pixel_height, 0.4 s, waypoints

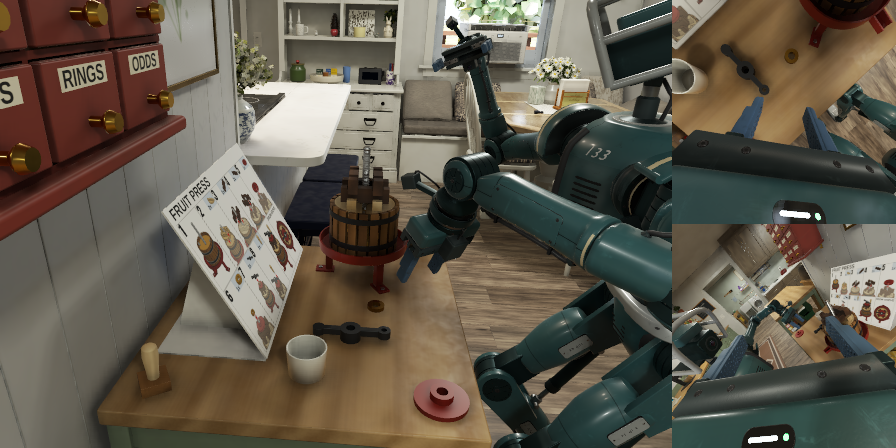R 301 104 1267, -38 7 -92, -83 41 37, 110. L 149 401 742, -21 91 36, 86 0 50, 56. Base. Camera 550, 1 40 92, 100 -2 0

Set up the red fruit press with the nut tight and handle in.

R459057446 L452359073501457500500 B500500500
